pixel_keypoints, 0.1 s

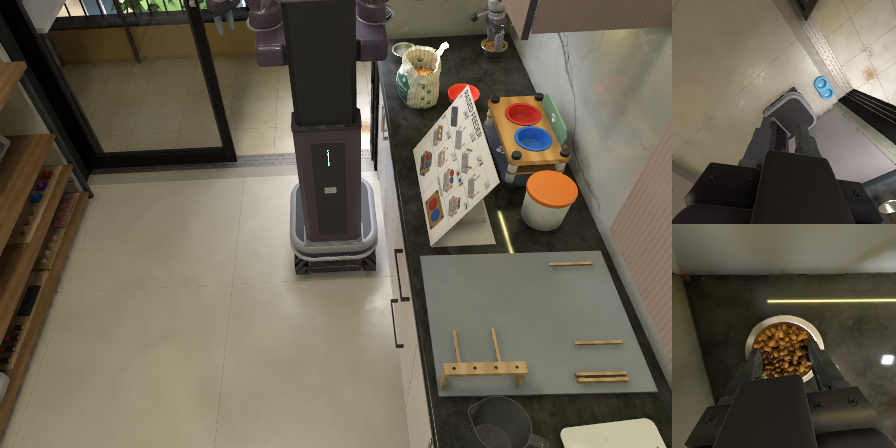R 648 -738 2166, 16 61 78, 21 75 -63, 65. L -421 -747 2029, 4 64 77, 74 -53 40, 36. Base. Camera 1260, -4 -64 -77

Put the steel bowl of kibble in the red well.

R658191501651222503660240499 L383163500396204500384212500 B500500500
